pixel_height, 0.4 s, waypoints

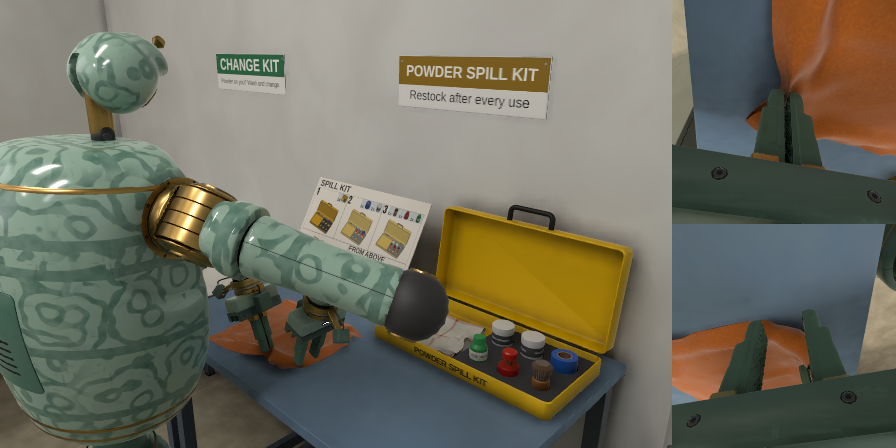R -66 588 965, -23 94 25, -73 0 -68, 30. L -158 615 1049, 27 94 -23, 67 -1 75, 2. Base. Camera 653, 0 31 95, 100 2 0

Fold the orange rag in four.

R306353065 L264331068486500484502 B500500500
